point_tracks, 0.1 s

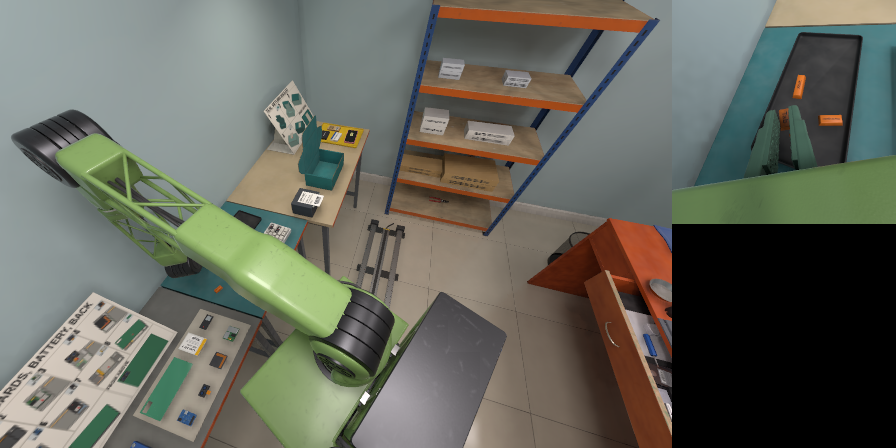R -542 77 1121, -5 -26 96, 99 -10 2, 14. Base. Camera 992, 0 -62 -78
0: (199.5, 250.3, 1.005)
1: (208.2, 240.8, 1.121)
2: (216.0, 240.0, 1.121)
base: (0.000, 0.000, 0.000)

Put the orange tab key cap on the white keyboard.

0: (196.8, 251.6, 0.995)
1: (212.6, 240.6, 1.111)
2: (218.7, 241.4, 1.106)
